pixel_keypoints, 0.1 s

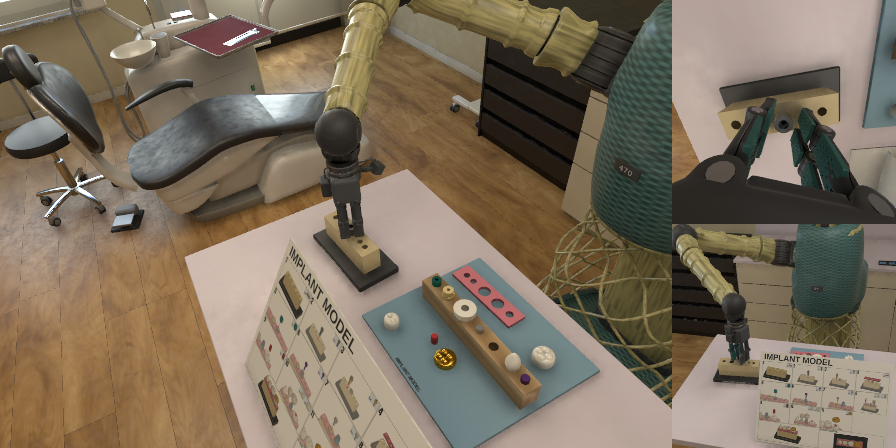R 32 -1 1038, 12 73 67, 7 67 -74, 32. Base. Camera 794, -12 -74 -66

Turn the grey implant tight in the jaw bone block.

R507433500508488499520508501 B500500500
